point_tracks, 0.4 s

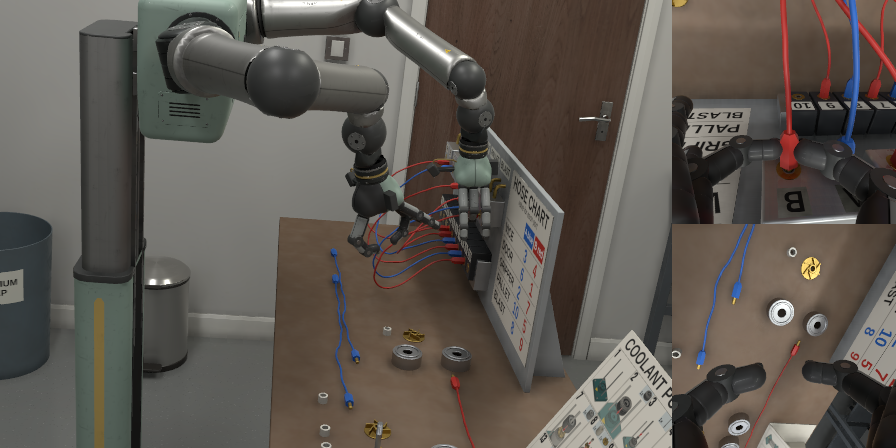R 91 44 1589, 18 86 48, 82 -40 40, 26, tips 0 -23 129, 23 101 131, 0 21 130, -23 103 129. L 288 -14 1869, 2 90 44, 0 -44 90, 8, tips 0 17 129, 23 -79 145, 0 -9 130, -23 -78 145. Base. Camera 818, 9 -94 -34
0: (373.9, 189.7, 1.532)
1: (374.5, 252.3, 1.580)
2: (394.6, 241.9, 1.598)
3: (0.000, -0.023, 0.129)
4: (0.023, 0.101, 0.131)
5: (0.000, 0.021, 0.130)
6: (-0.023, 0.103, 0.129)
10: (471.4, 164.7, 1.816)
11: (467.6, 213.6, 1.881)
12: (469.5, 219.1, 1.857)
13: (0.000, 0.017, 0.129)
14: (0.023, -0.079, 0.145)
15: (0.000, -0.009, 0.130)
16: (-0.023, -0.078, 0.145)
base: (0.000, 0.000, 0.000)

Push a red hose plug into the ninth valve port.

0: (375.5, 190.4, 1.532)
1: (376.0, 253.0, 1.580)
2: (395.9, 242.8, 1.599)
4: (0.023, 0.103, 0.129)
5: (0.000, 0.020, 0.130)
10: (478.1, 164.9, 1.814)
11: (474.9, 214.7, 1.876)
12: (476.2, 218.7, 1.858)
13: (0.000, -0.001, 0.118)
15: (0.000, 0.015, 0.111)
